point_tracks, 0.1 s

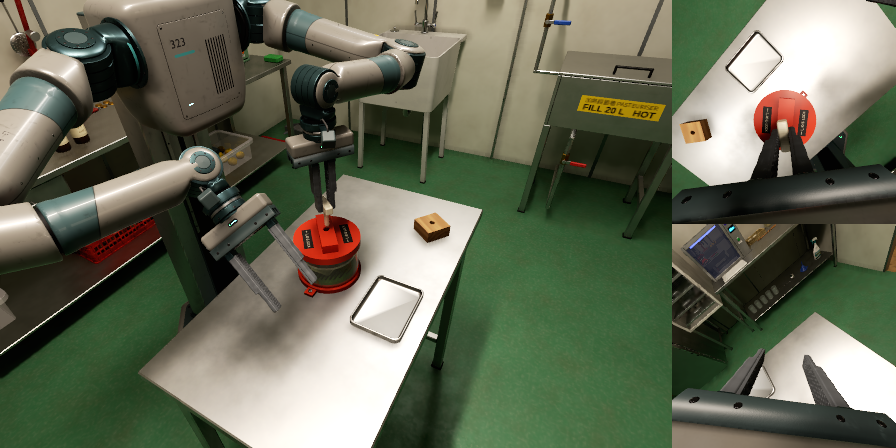R -76 115 672, 62 79 4, -79 61 11, 70. L -24 -45 861, 5 78 62, -92 28 -28, 17. Camera 700, -5 -79 -62
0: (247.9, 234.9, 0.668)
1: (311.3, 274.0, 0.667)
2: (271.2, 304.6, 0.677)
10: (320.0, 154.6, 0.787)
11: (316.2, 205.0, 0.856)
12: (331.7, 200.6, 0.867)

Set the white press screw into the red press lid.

0: (248.0, 234.9, 0.668)
1: (311.4, 273.9, 0.667)
2: (271.4, 304.6, 0.677)
10: (318.9, 155.8, 0.787)
11: (316.8, 205.7, 0.858)
12: (329.1, 202.2, 0.866)
